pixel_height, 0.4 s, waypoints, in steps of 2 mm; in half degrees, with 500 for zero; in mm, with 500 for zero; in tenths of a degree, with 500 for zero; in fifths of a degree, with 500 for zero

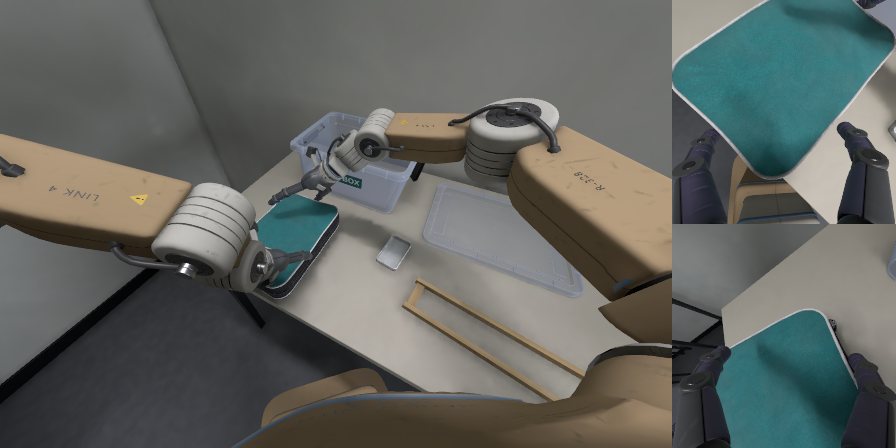R -116 428 472, -66 74 15, 67 48 57, 126, tips 0 -71 146, 0 83 141. L -130 448 268, 1 87 49, 93 -18 31, 126, tips 0 71 146, 0 -82 141. Base. Head -15 48. Camera 1321, 0 75 67, 100 0 0

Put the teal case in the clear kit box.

R287172495499500500494t500500500i500473508 L270239485501501500493t500499500i500526508 B500500500
